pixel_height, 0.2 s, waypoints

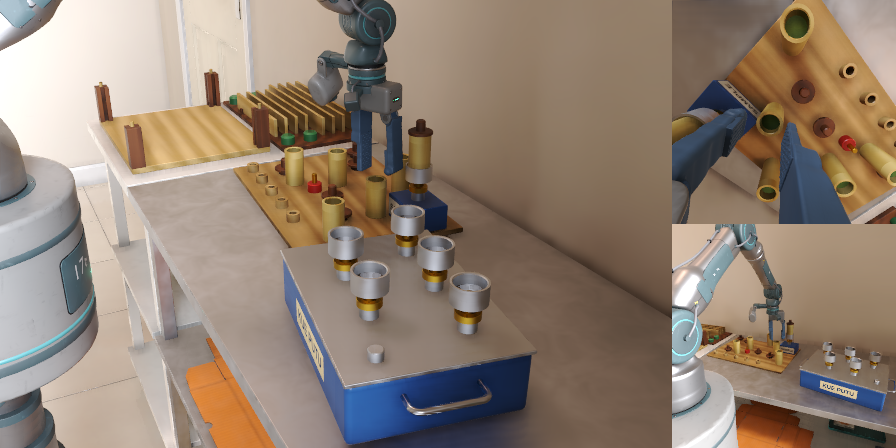R 50 467 1241, 1 100 0, -78 0 63, 47. Base. Camera 572, 0 43 90, 100 1 0

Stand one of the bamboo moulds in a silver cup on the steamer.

R365165100 B500500500
